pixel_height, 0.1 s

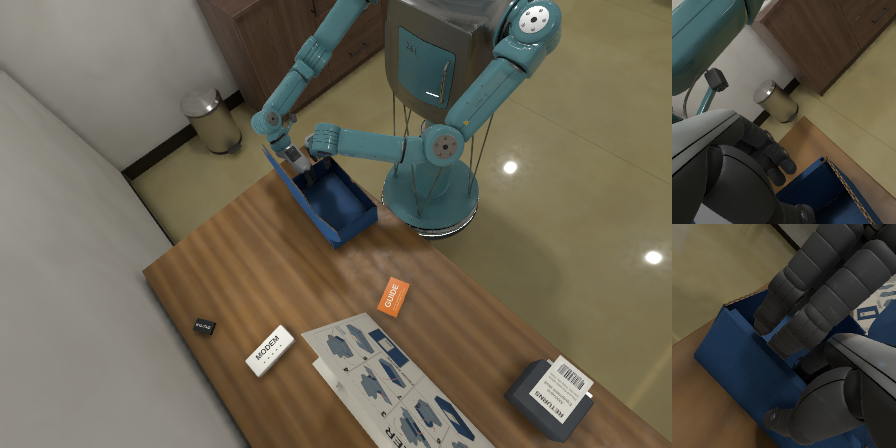R -227 920 664, 0 100 0, 65 0 -76, 6, tips 16 40 124, 21 62 125, 4 61 124. L -167 856 679, 0 100 0, 59 0 -81, 32, tips 15 -22 125, 21 -70 126, 4 -68 126. Base. Camera 960, -12 88 46, 99 14 0

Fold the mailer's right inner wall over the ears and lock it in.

R306177041500500500494t500506498i500497499m500498499 L321160104500500500494t500497499i500505499m500503499 B500500500
